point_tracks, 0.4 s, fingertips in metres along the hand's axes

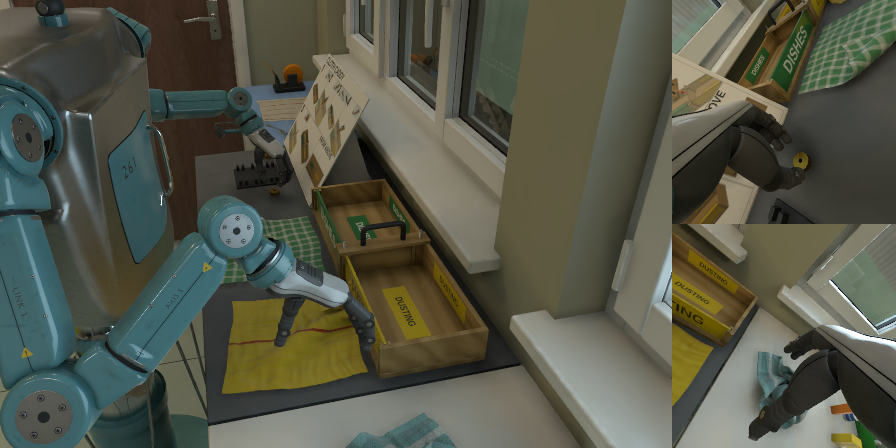R -19 159 800, 2 86 51, 100 -3 0, 96, tips 15 -12 123, 21 106 124, 4 106 125. L -169 -119 1547, 2 86 51, -89 -22 40, 38, tips 15 -20 124, 21 -73 125, 4 -73 126. Base. Camera 735, -2 -86 -51
0: (318.4, 266.3, 0.738)
1: (279.9, 338.1, 0.800)
2: (363.2, 335.8, 0.800)
3 thumb: (0.015, -0.012, 0.123)
4 index: (0.021, 0.106, 0.124)
5 middle: (0.004, 0.106, 0.125)
10: (268.5, 136.9, 1.486)
11: (263.1, 176.6, 1.559)
12: (281.2, 180.6, 1.535)
13 thumb: (0.015, -0.020, 0.124)
14 index: (0.021, -0.073, 0.125)
15 middle: (0.004, -0.073, 0.126)
base: (0.000, 0.000, 0.000)

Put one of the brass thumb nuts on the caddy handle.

0: (318.6, 266.4, 0.738)
1: (280.0, 338.2, 0.800)
2: (363.3, 335.9, 0.800)
10: (269.5, 147.0, 1.500)
11: (264.1, 185.9, 1.573)
12: (282.1, 190.0, 1.550)
13 thumb: (0.015, -0.021, 0.125)
14 index: (0.021, -0.073, 0.126)
15 middle: (0.004, -0.073, 0.125)
